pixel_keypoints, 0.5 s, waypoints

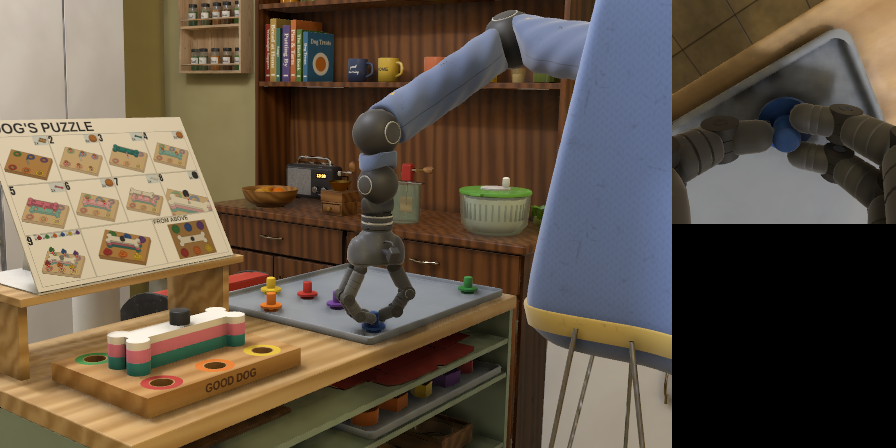R 74 184 1611, -2 99 16, -95 4 -32, 9, tips 0 -19 159, 15 13 160, -15 14 161. Base. Camera 1338, 1 -99 -15

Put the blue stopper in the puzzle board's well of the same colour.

R537525496540617495530618496t500507496i500494497m500493497 B500500500
